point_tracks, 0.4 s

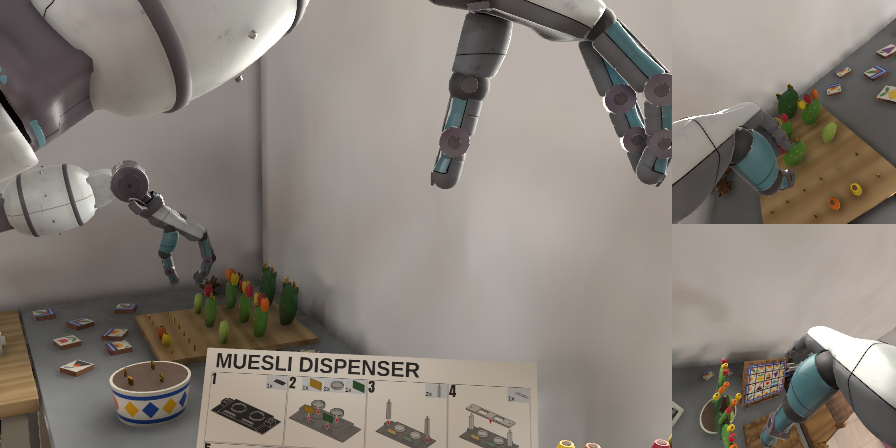R 152 -46 553, 9 98 18, 96 -3 -29, 119, tips 21 -14 152, 30 130 154, 6 130 155. L -342 118 1724, -2 97 25, -94 7 -34, 33, tips 21 -31 153, 34 -84 154, 9 -85 154. Camera 629, 1 -98 -21
0: (535.3, -8.6, 0.531)
1: (447.7, 165.7, 0.573)
2: (644.0, 154.6, 0.532)
3: (0.021, -0.014, 0.152)
4: (0.030, 0.130, 0.154)
5: (0.006, 0.130, 0.155)
10: (184.3, 223.7, 1.694)
11: (174.1, 275.4, 1.715)
12: (197.5, 273.3, 1.733)
13: (0.021, -0.031, 0.153)
14: (0.034, -0.084, 0.154)
15: (0.009, -0.085, 0.154)

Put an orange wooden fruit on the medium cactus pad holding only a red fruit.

0: (535.0, -8.8, 0.532)
1: (447.5, 165.5, 0.573)
2: (643.7, 154.4, 0.532)
10: (160.5, 253.7, 1.673)
11: (150.6, 305.9, 1.693)
12: (174.9, 304.0, 1.706)
13: (0.021, -0.030, 0.153)
